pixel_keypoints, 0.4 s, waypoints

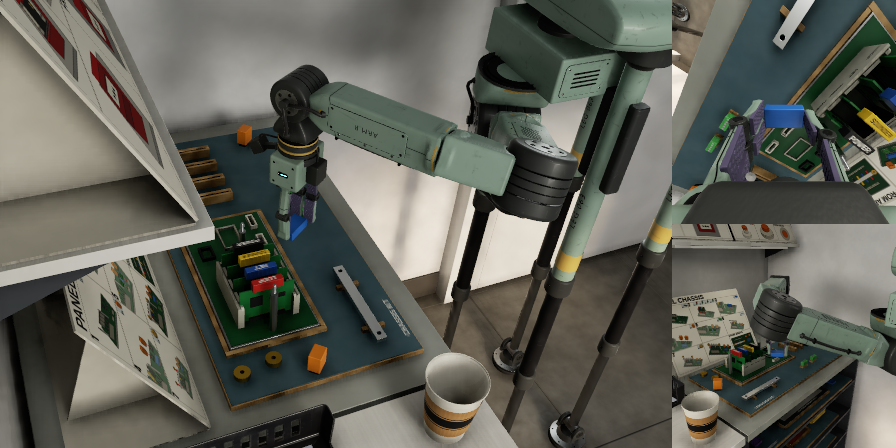R -71 -8 1294, -8 76 65, -48 54 -69, 49. Base. Camera 932, 8 -76 -64

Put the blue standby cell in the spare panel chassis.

R421382500420454498420487500
